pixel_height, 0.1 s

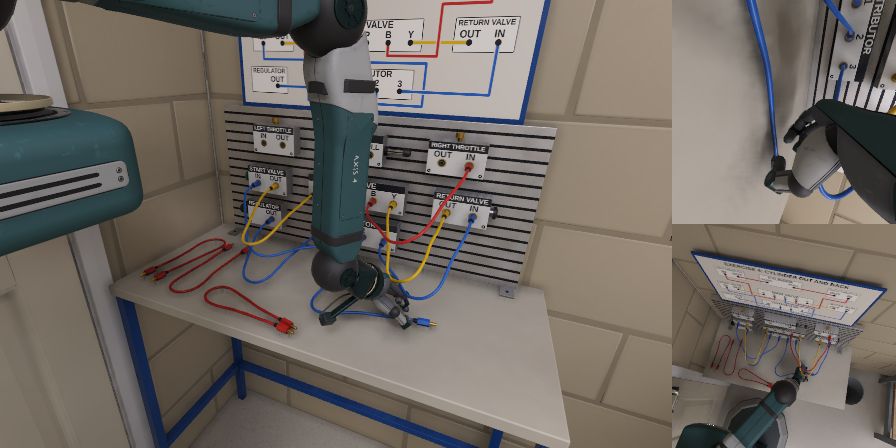R 159 453 590, 72 68 -14, 14 5 99, 13, tips 17 27 106, 17 67 108, 6 44 74. Camera 466, 1 39 92, 100 -2 0

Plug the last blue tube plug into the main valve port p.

R410316012500500500501t500500500i500500500m500500500
